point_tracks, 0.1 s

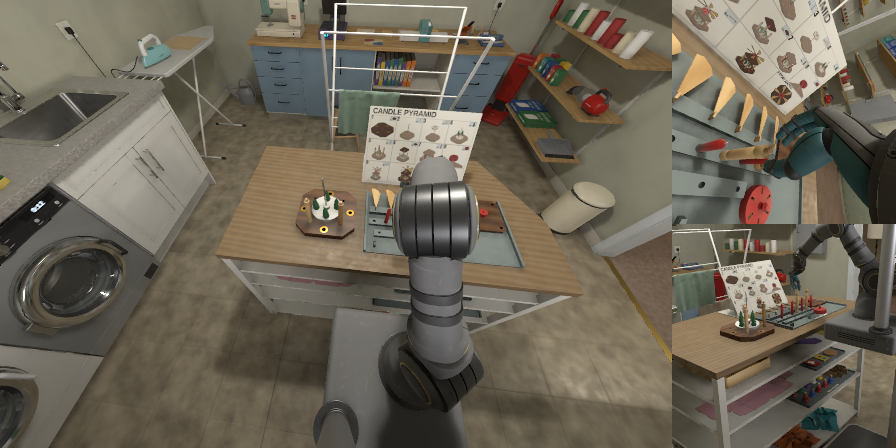R 320 -78 730, 22 67 71, 51 -70 50, 32, tips 13 17 105, 20 61 105, 5 62 106. Base. Camera 709, 0 -58 -81
0: (437.2, 168.3, 0.644)
1: (430.7, 204.5, 0.717)
2: (435.4, 194.1, 0.743)
3: (0.013, 0.017, 0.105)
4: (0.020, 0.061, 0.105)
5: (0.005, 0.062, 0.106)
base: (0.000, 0.000, 0.000)

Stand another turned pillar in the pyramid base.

0: (434.8, 172.9, 0.658)
1: (429.0, 208.0, 0.731)
2: (433.8, 197.6, 0.757)
